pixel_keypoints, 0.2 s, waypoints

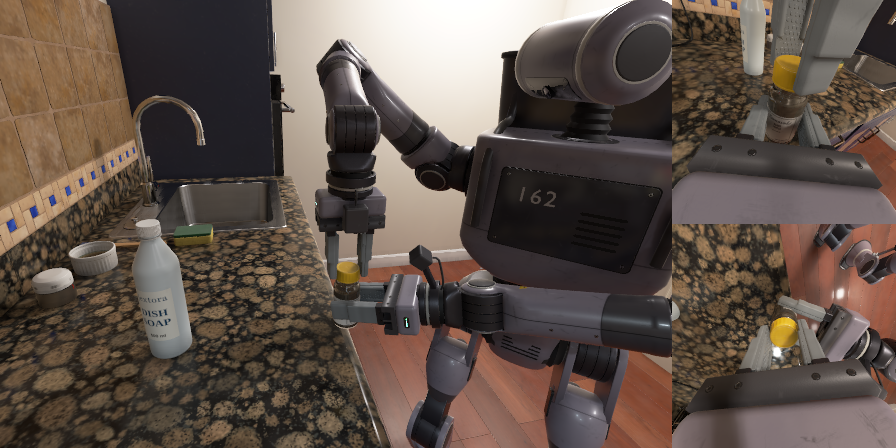R 18 67 535, -2 92 39, 98 -5 17, 38. L 13 125 560, -94 5 35, 31 -36 88, 42. Camera 425, 3 -92 -39

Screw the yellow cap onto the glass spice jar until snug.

R513454500504563512517566486 L581615501511599494502625509
